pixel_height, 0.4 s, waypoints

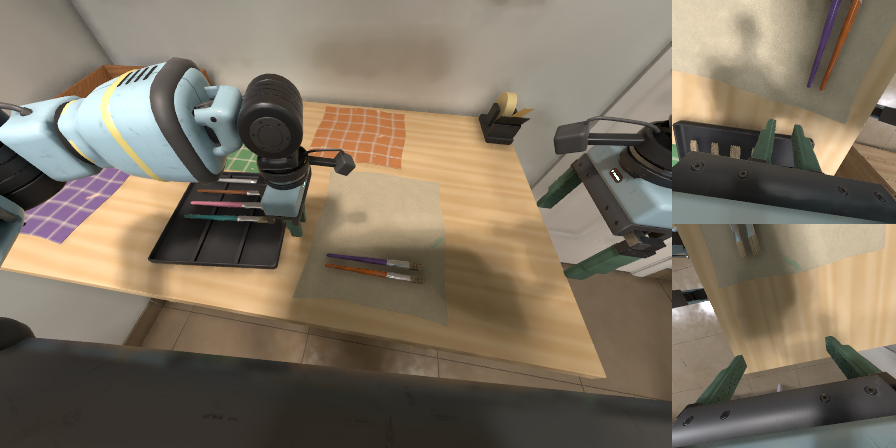R 323 285 184, 0 100 0, 18 0 98, 110. L -70 362 254, 1 100 -1, -11 -1 -99, 23. Base. Head 5 55. Camera 428, 0 82 57, 100 0 0

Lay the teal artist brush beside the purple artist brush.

R562232143 L260213066500496501500
